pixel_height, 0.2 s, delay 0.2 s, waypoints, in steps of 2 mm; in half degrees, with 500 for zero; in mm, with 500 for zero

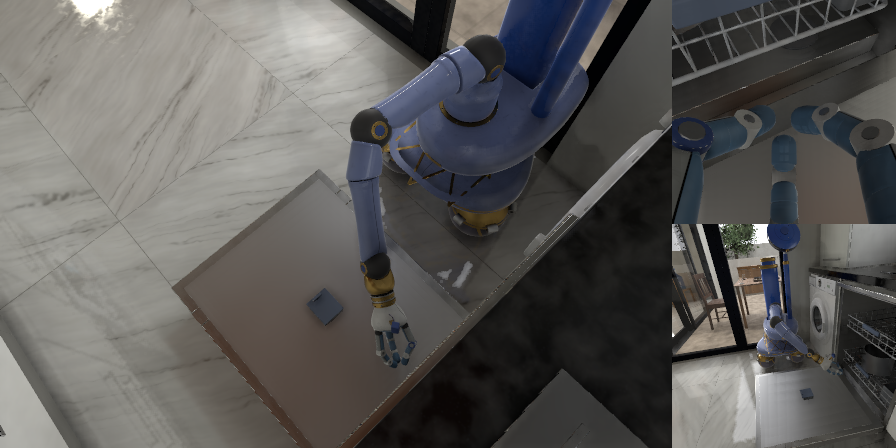R 97 1289 213, 21 52 -83, -91 42 3, 13, tips 0 -15 147, 12 7 146, -13 7 146. Camera 1574, -4 91 42, 100 5 0

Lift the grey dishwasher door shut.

R374326141516510503501t500501499i500500500m500500500
